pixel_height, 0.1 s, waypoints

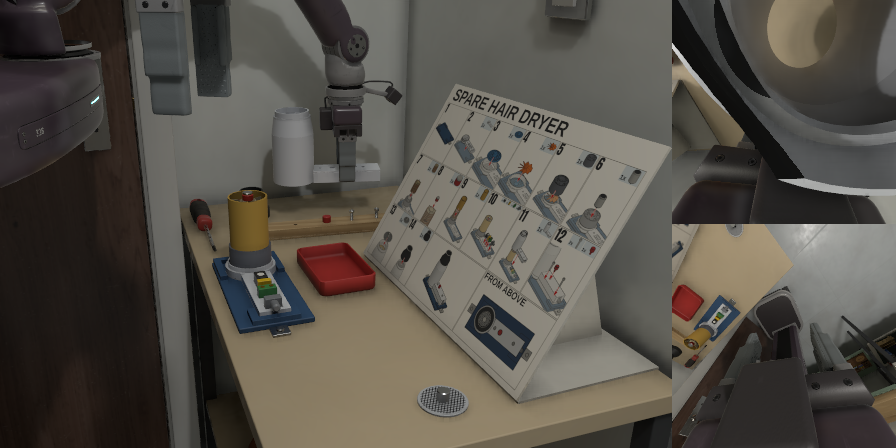R -114 90 542, 1 100 0, -22 0 -97, 71. L 17 342 1182, 1 100 1, -7 -1 100, 41. Base. Camera 429, 0 35 94, 100 0 0

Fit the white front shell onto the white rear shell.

R194089339500500500500 L328169115499540501460 B500501500
